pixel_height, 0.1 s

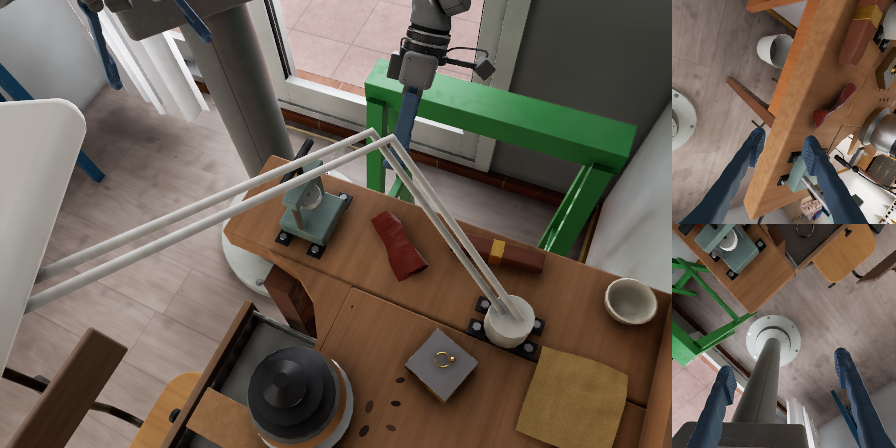R -304 490 553, 0 100 0, -84 0 -54, 124. L 22 685 497, -27 80 -54, -17 -59 -79, 48. Camera 731, -10 87 48, 99 11 0

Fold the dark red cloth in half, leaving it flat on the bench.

R158053241 L398160062517488510500
